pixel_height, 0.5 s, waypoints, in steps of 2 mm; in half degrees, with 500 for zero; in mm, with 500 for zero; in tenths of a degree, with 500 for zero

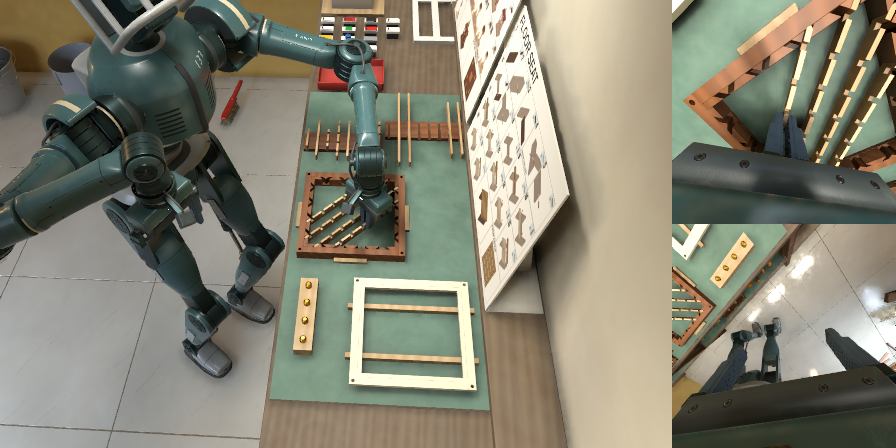R -307 869 649, 0 100 0, -55 0 -84, 110. L 52 1158 912, 0 100 0, -66 0 75, 5. Base. Camera 2057, -2 79 62, 100 2 0

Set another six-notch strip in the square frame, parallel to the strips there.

R174238594 L367223445500500500495 B500500500
